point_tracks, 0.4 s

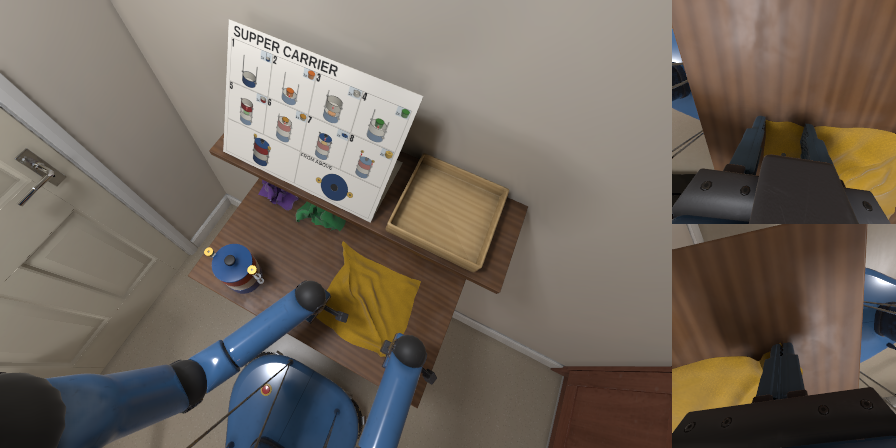R 163 382 953, -2 40 92, -47 81 -36, 2. L -60 257 997, 1 37 93, 60 -74 29, 46. Base. Camera 1037, 2 -40 -92
0: (399.2, 352.7, 0.843)
1: (392.6, 350.6, 0.957)
2: (389.5, 357.7, 0.949)
10: (312.4, 301.6, 0.885)
11: (321.9, 298.5, 1.006)
12: (308.5, 316.3, 0.987)
base: (0.000, 0.000, 0.000)

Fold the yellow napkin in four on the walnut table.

0: (399.2, 352.7, 0.844)
1: (392.6, 350.3, 0.958)
2: (389.4, 357.9, 0.950)
10: (313.4, 304.1, 0.888)
11: (321.6, 300.5, 1.010)
12: (310.3, 318.6, 0.990)
